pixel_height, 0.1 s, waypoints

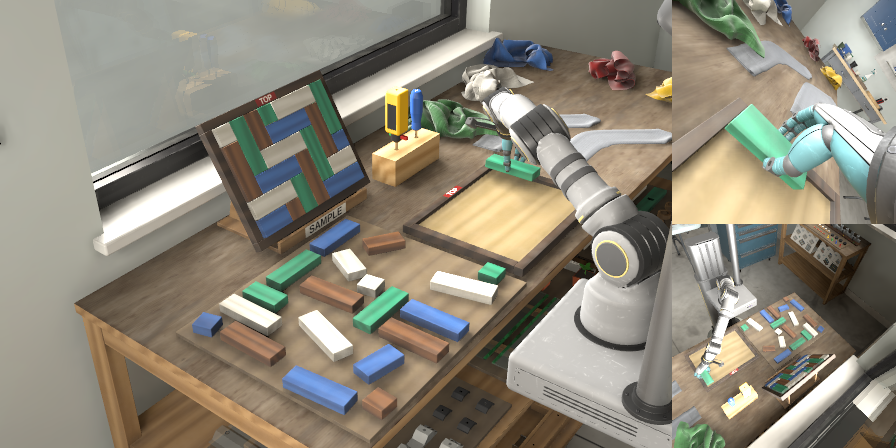R 391 901 1734, 1 100 0, 63 0 77, 36, tips 13 15 105, 18 63 105, 3 64 105. Base. Camera 959, -2 52 85, 100 3 0

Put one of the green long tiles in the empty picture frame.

R512169038500500499486t501514497i500490498m500494499 B500501501
